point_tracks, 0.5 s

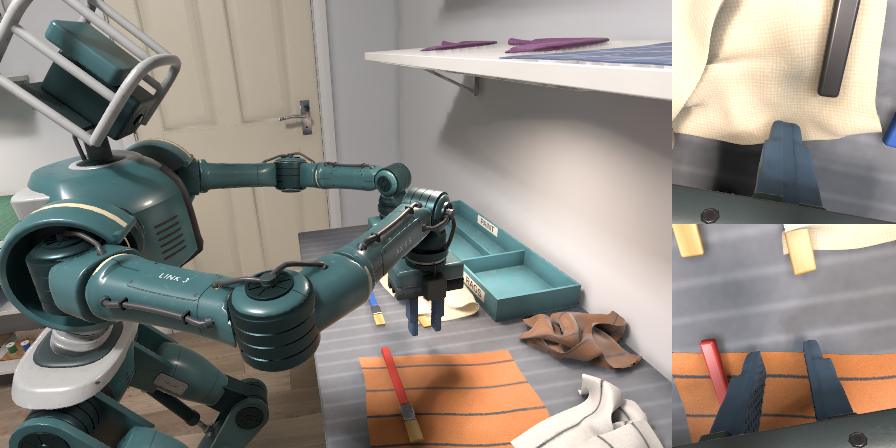R 149 169 724, 7 92 40, 97 -15 17, 30. L 138 96 997, 8 92 39, -99 13 -10, 0. Base. Camera 498, -7 -92 -39
0: (424.4, 260.8, 0.676)
1: (409.6, 326.4, 0.720)
2: (437.5, 320.8, 0.728)
10: (393.1, 216.7, 0.950)
11: (390.3, 265.2, 0.996)
12: (398.7, 264.0, 0.998)
base: (0.000, 0.000, 0.000)

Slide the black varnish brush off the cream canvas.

0: (426.3, 252.7, 0.734)
1: (412.8, 313.7, 0.778)
2: (438.3, 308.2, 0.787)
10: (393.3, 218.3, 0.952)
11: (390.2, 266.6, 0.997)
12: (398.7, 265.4, 0.999)
